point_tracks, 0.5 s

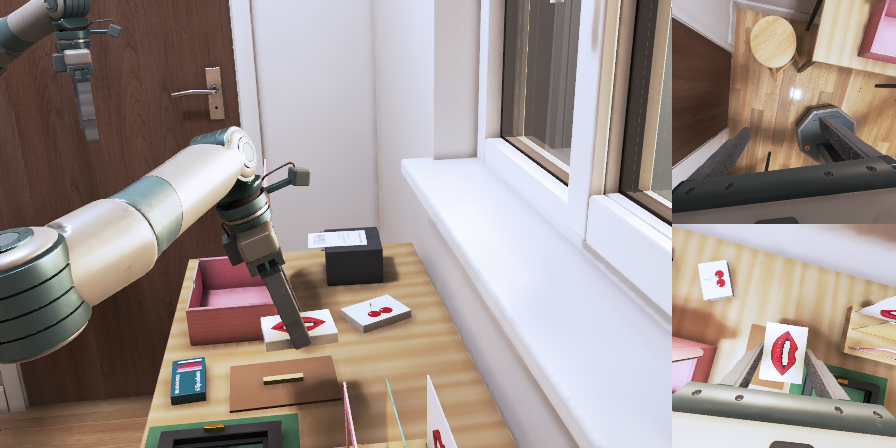R -56 140 994, 34 86 37, 19 32 -93, 74. L -524 -202 1498, 4 94 35, 40 30 -87, 128. Base. Camera 1352, -5 -94 -35
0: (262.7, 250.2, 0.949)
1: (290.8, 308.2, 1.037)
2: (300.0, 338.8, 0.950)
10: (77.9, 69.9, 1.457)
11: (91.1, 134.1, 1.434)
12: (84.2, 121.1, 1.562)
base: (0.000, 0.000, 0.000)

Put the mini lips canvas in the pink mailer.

0: (181.0, 221.6, 1.034)
1: (215.7, 278.6, 1.117)
2: (212.9, 303.3, 1.033)
10: (77.9, 70.1, 1.457)
11: (91.2, 134.2, 1.435)
12: (84.3, 121.3, 1.563)
